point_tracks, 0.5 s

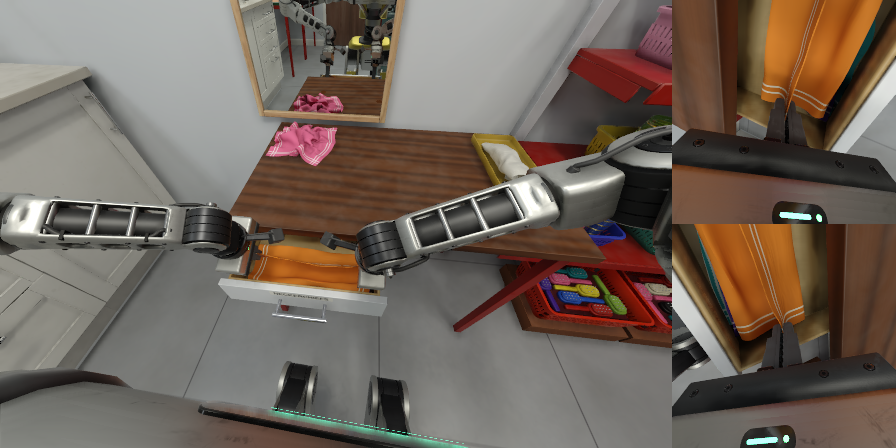R 72 95 518, 3 31 95, 11 -95 30, 2. L -195 74 542, 1 31 95, -10 95 -31, 2. Base. Head 8 50. Camera 1164, 0 -64 -77
0: (372.6, 255.6, 0.404)
1: (365.8, 269.0, 0.515)
2: (366.4, 259.6, 0.521)
10: (232.9, 242.1, 0.428)
11: (253.6, 257.9, 0.539)
12: (255.6, 249.0, 0.546)
base: (0.000, 0.000, 0.000)
head: (0.140, 0.874)

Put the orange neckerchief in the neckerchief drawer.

0: (371.0, 271.8, 0.397)
1: (364.9, 281.5, 0.508)
2: (365.4, 272.5, 0.514)
10: (229.5, 254.4, 0.421)
11: (251.3, 267.8, 0.532)
12: (253.2, 259.0, 0.538)
head: (0.139, 0.873)
